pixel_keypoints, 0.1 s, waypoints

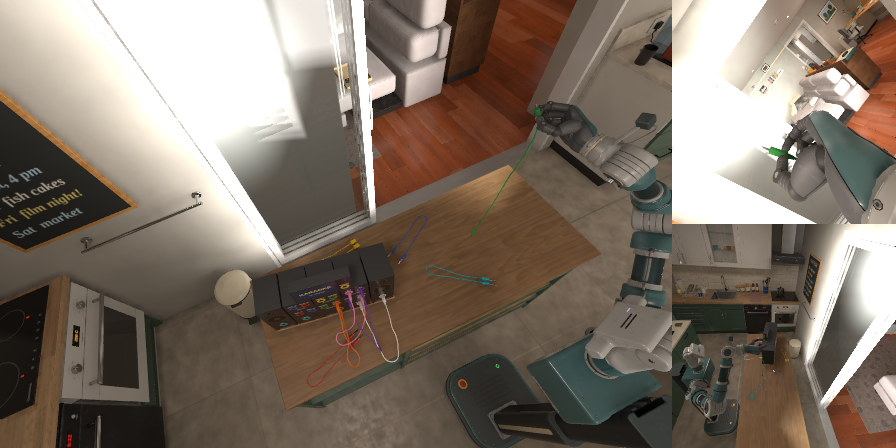R 486 -267 753, -93 -24 27, 34 -82 45, 1, tips 18 35 106, 19 55 108, 6 45 63, -10 43 56, -22 42 51. Base. Camera 2213, -14 -52 -84

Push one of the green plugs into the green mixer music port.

R752346495696338494696330494t501509496i502491495m500500500r500500500l501499501 B500500500
